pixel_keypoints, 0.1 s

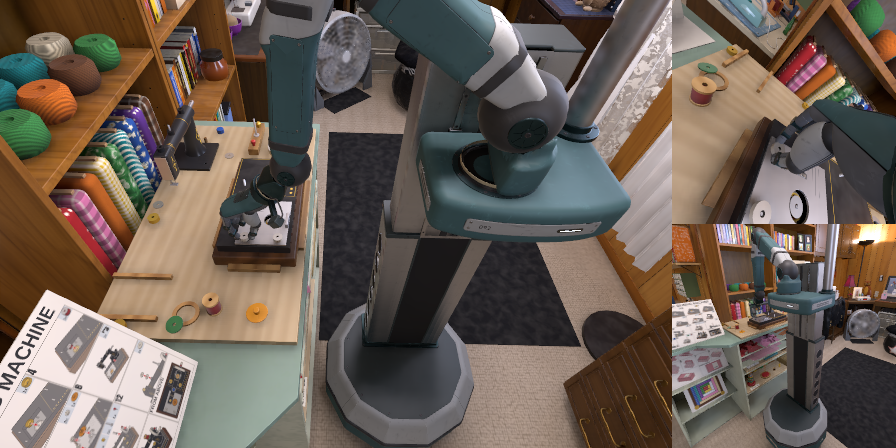R -205 24 827, -4 66 75, -98 -16 8, 6, tips 12 33 124, 18 62 126, 6 45 69. Base. Camera 1606, 2 -66 -75

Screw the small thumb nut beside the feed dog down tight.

R399458500412516501404513500t508517494i500484495m500500499 B500500500
